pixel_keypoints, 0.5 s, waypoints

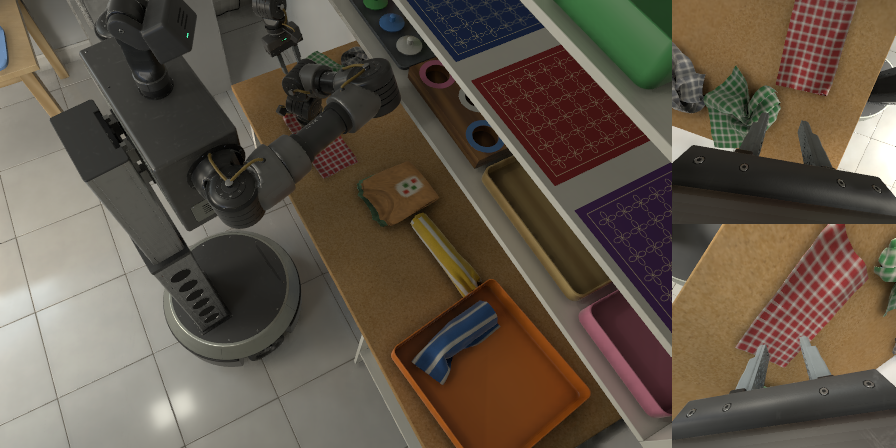R -54 -260 1500, 15 27 95, 9 -96 26, 44. L -138 -494 1558, 23 56 79, -83 54 -14, 42. Base. Camera 2175, 2 -44 -90

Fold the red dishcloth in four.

R477314516486360510477337515 L452192502455248506472233505 B500500500
